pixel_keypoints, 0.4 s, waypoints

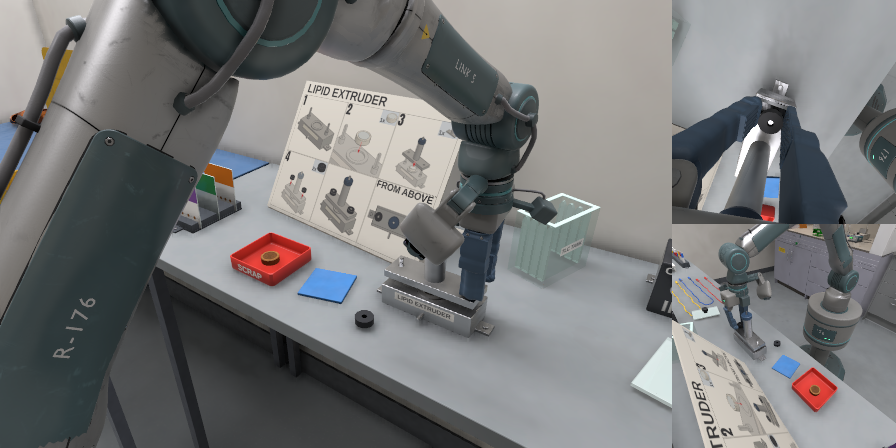R 194 91 652, 4 88 47, -56 41 -72, 29. Camera 473, -4 -88 -47

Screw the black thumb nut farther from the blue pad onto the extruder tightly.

R633478513639588486611590540
